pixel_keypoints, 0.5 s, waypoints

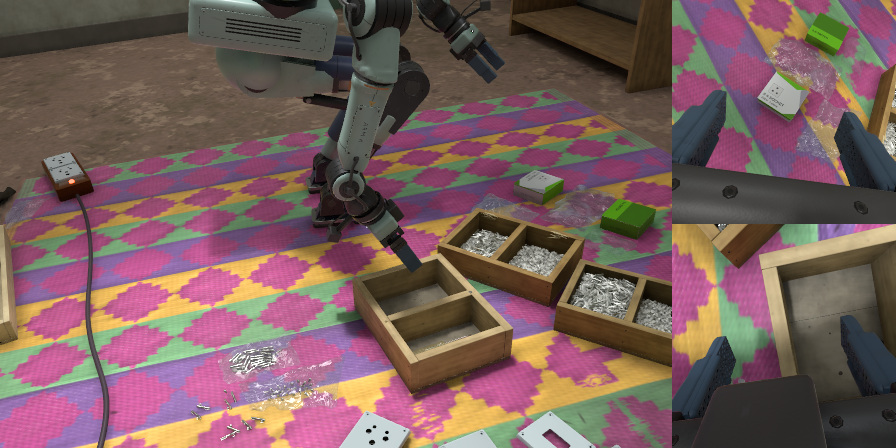R 136 55 1234, 53 62 58, 34 47 -82, 94. L 398 -389 1515, 70 70 10, -40 51 -76, 94. Camera 829, -8 -85 -53

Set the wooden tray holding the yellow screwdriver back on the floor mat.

R531444469550482472573523470
